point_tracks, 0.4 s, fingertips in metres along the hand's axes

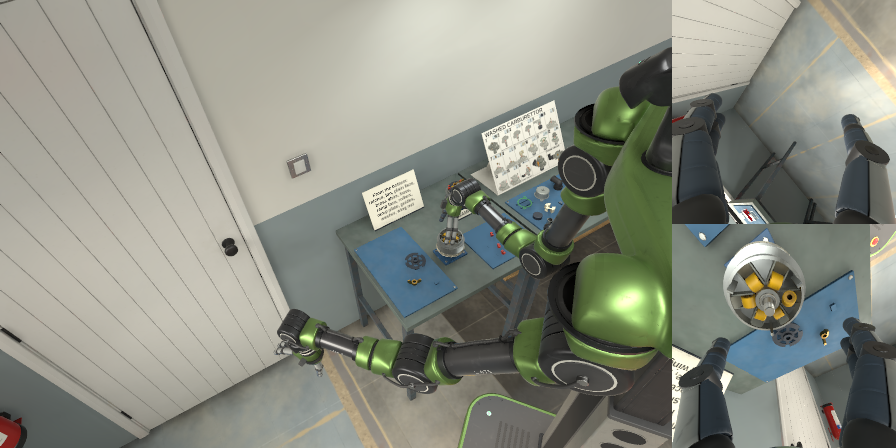R 428 21 1590, -9 79 61, 0 61 -79, 126, tips 0 -72 147, 12 71 147, -12 72 147. L -114 424 1260, -29 51 81, 86 52 -1, 126, tips 0 75 145, 12 -74 147, -12 -74 147. Base. Camera 2184, -15 -69 -71
0: (452.7, 203.3, 1.517)
1: (440.7, 217.3, 1.648)
2: (448.7, 240.5, 1.532)
3 thumb: (0.000, -0.072, 0.147)
4 index: (0.012, 0.071, 0.147)
5 middle: (-0.012, 0.072, 0.147)
10: (307.5, 350.1, 1.163)
11: (318.5, 372.2, 1.259)
12: (278.1, 347.7, 1.261)
13 thumb: (0.000, 0.075, 0.145)
14 index: (0.012, -0.074, 0.147)
15 middle: (-0.012, -0.074, 0.147)
base: (0.000, 0.000, 0.000)

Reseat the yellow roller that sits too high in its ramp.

0: (450.8, 204.4, 1.518)
1: (439.7, 219.3, 1.642)
2: (446.4, 240.0, 1.541)
3 thumb: (0.000, -0.062, 0.146)
4 index: (0.012, 0.061, 0.147)
5 middle: (-0.012, 0.062, 0.147)
10: (307.6, 350.1, 1.162)
11: (318.5, 372.2, 1.259)
12: (278.2, 347.7, 1.261)
